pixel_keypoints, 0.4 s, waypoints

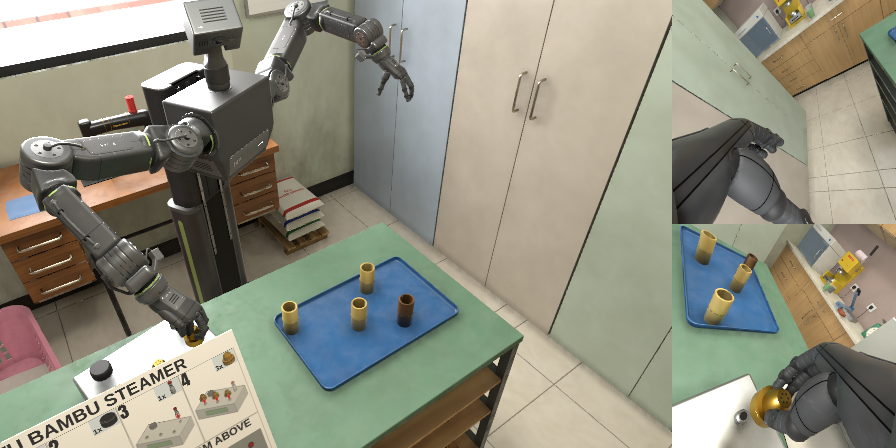R -294 218 996, 2 79 62, 96 16 -24, 19, tips 13 23 104, 19 54 105, 4 54 105, -9 35 47, -18 35 43. L 182 -406 1536, 2 79 62, -89 -27 36, 81, tips 13 10 103, 18 -89 104, 3 -90 105, -11 -90 102, -24 -88 86. Base. Camera 929, -2 -79 -62

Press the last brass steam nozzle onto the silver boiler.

R346609530353665526363669529t503530487i498484494m500485493r500500500l500500500 L559251500 B500500500
